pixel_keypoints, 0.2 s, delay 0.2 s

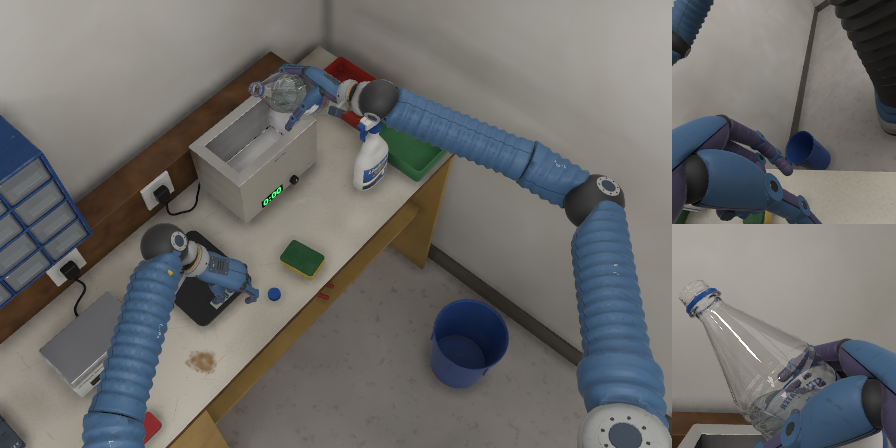R -119 -264 1482, -77 38 51, -39 -92 8, 84, tips 14 -7 145, 22 97 143, 5 88 143, -11 93 138. L -221 161 1413, 0 50 87, -100 -1 0, 33, tips 15 -7 144, 15 -75 143, 6 -36 78, -9 -32 70. Camera 2272, 1 -51 -86

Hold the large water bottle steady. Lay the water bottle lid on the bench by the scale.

R492255546465323550447274548t500526503i502483501m500491497r500495500 L385577495382613495404613495t499500500i500500500m500501502r500500500
